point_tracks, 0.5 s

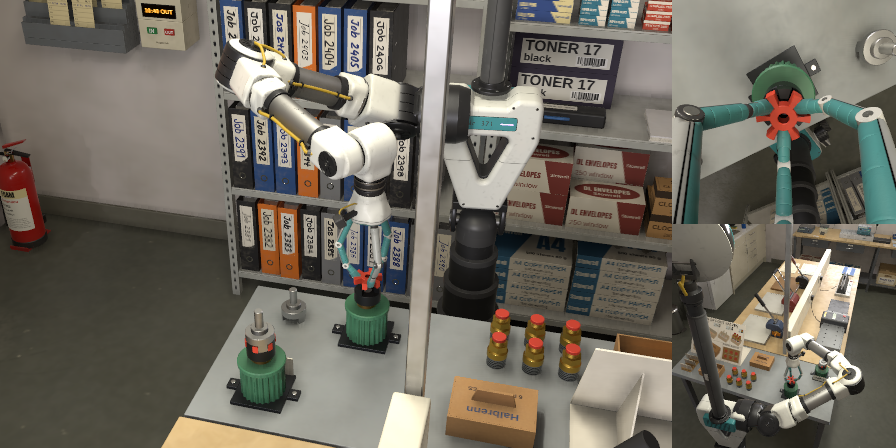R 62 106 1569, 0 84 54, -27 -52 81, 24, tips 0 -18 199, 14 9 199, -17 10 199. Base. Camera 1077, 0 -85 -53
0: (367.6, 225.9, 1.504)
1: (369.6, 282.7, 1.552)
2: (362.9, 270.1, 1.587)
3: (0.000, -0.018, 0.199)
4: (0.014, 0.009, 0.199)
5: (-0.017, 0.010, 0.199)
base: (0.000, 0.000, 0.000)

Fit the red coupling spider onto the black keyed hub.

0: (366.8, 232.0, 1.512)
1: (368.2, 286.2, 1.565)
2: (363.7, 277.7, 1.589)
3: (0.000, -0.003, 0.194)
4: (-0.007, -0.004, 0.191)
5: (0.005, -0.003, 0.190)
